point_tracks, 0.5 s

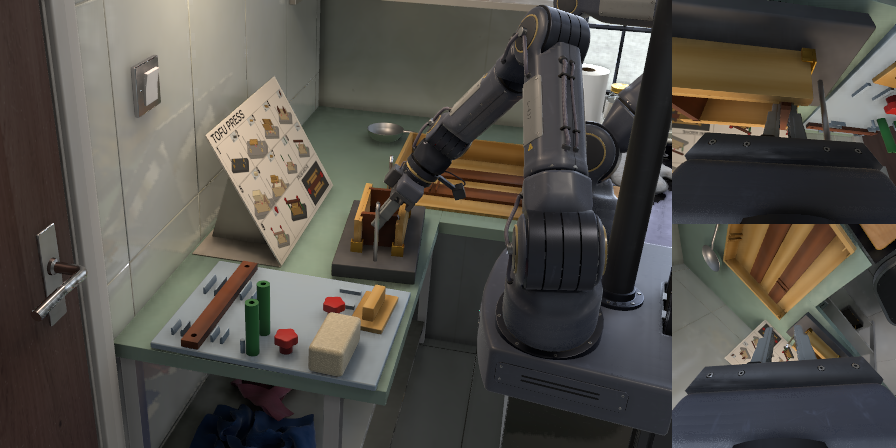R 363 -291 1688, -43 60 67, 42 79 -44, 29. L 85 -7 1597, -57 70 44, -15 44 -89, 9. Base. Camera 1598, 3 -89 -45
0: (542.8, 41.0, 1.608)
1: (502.1, 75.8, 1.699)
2: (514.0, 92.5, 1.677)
10: (414.9, 175.5, 1.544)
11: (377.2, 222.5, 1.584)
12: (378.8, 216.1, 1.610)
base: (0.000, 0.000, 0.000)

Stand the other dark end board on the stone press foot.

10: (414.8, 178.6, 1.546)
11: (377.2, 225.3, 1.587)
12: (378.7, 219.0, 1.612)
